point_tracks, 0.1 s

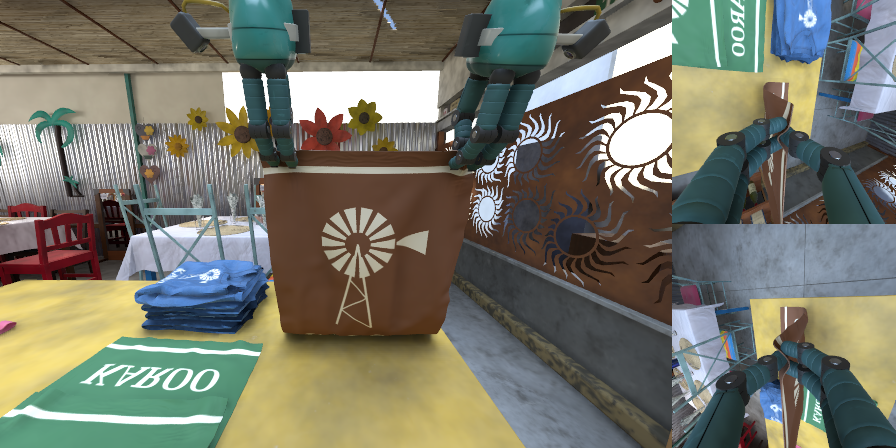R 164 -85 285, -1 79 61, 0 61 -79, 0, tips 0 -4 146, 12 5 147, -12 4 146. L -68 -90 284, 0 80 60, 1 -60 80, 0, tips 0 3 146, 12 -5 147, -12 -5 148. Base. Head 0 10. Camera 1097, 0 -99 -17
0: (510.5, 32.0, 0.212)
1: (460.5, 153.0, 0.293)
2: (467.8, 158.9, 0.277)
3: (0.000, -0.004, 0.146)
4: (0.012, 0.005, 0.147)
5: (-0.012, 0.004, 0.146)
10: (264.2, 27.2, 0.212)
11: (283.3, 149.7, 0.292)
12: (280.2, 155.3, 0.276)
13: (0.000, 0.003, 0.146)
14: (0.012, -0.005, 0.147)
15: (-0.012, -0.005, 0.148)
base: (0.000, 0.000, 0.000)
head: (0.000, 0.173)

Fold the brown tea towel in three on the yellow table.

0: (523.4, 32.0, 0.197)
1: (468.2, 160.5, 0.276)
2: (476.6, 166.8, 0.260)
3: (0.000, 0.022, 0.129)
4: (0.012, -0.017, 0.135)
5: (-0.012, -0.015, 0.136)
10: (258.6, 26.1, 0.197)
11: (280.0, 156.9, 0.275)
12: (276.3, 162.8, 0.258)
13: (0.000, -0.024, 0.128)
14: (0.012, 0.015, 0.136)
15: (-0.012, 0.019, 0.135)
